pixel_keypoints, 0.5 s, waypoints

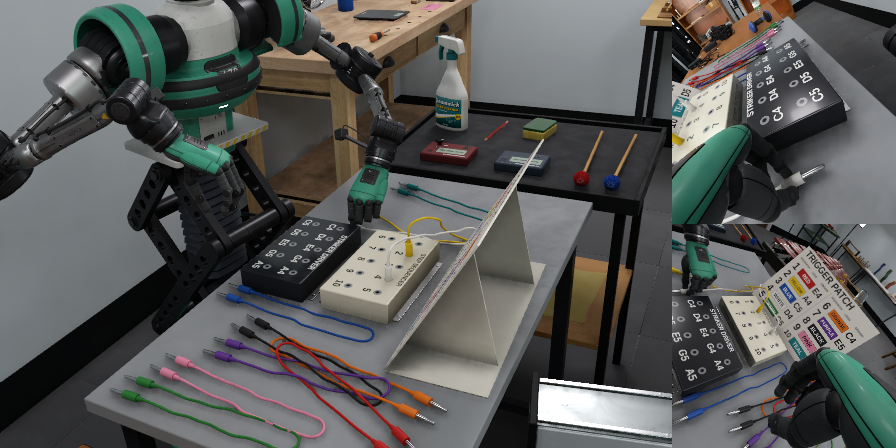R -202 -33 1199, 6 88 46, 100 -9 2, 18, tips 15 30 124, 21 63 125, 4 63 125, -12 64 122, -27 66 109. L 47 2 1590, -8 86 51, 36 -45 81, 2, tips 15 -34 124, 16 -57 125, 6 -44 66, -9 -40 58, -21 -41 53. Base. Camera 1550, -7 -89 -46

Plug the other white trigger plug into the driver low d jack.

R369370500i500500500m500500501r500500500l500500500 L546443494522500498520504501t501484495i502514494m500499497r499499499l500499498 B500500500
